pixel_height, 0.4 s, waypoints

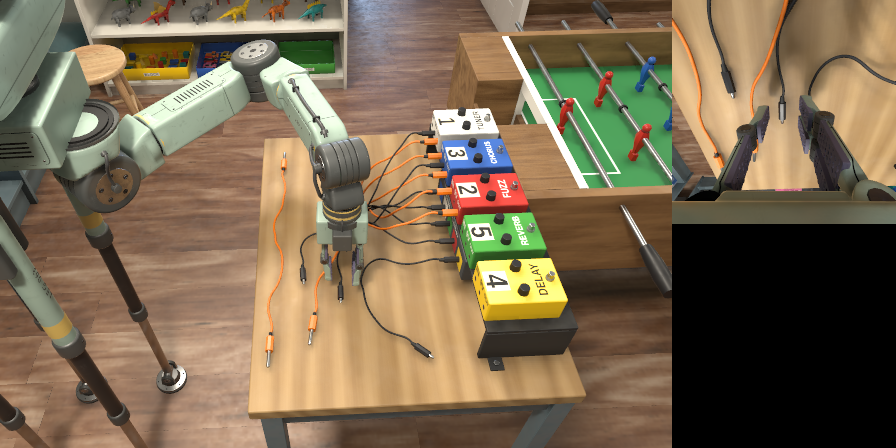R 8 789 621, 0 100 -5, 100 0 0, 36. Base. Camera 843, 0 73 68, 100 0 0

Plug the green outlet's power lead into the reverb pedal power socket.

R341271049500499500500 B500500500
